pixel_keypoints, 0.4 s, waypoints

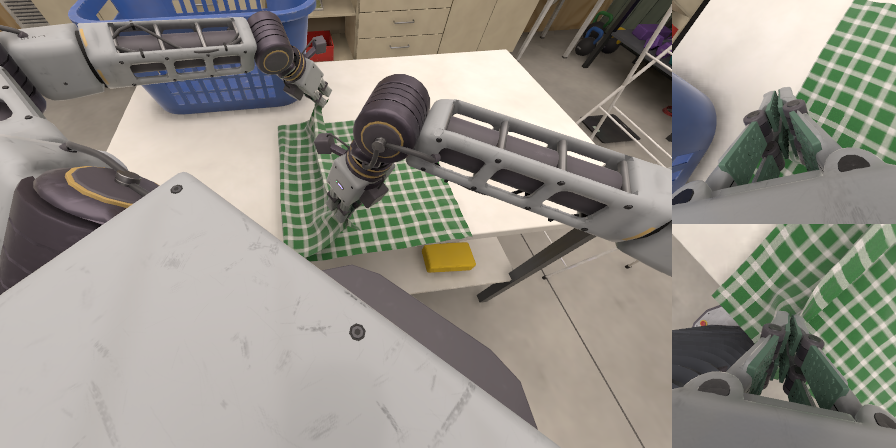R 7 -33 515, -25 38 89, 76 -49 42, 2. L -37 -341 706, 37 -4 93, 80 52 -29, 2. Camera 532, 0 -53 -85

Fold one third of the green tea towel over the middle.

R531444588510491576516485569 L475298562496327555492324551
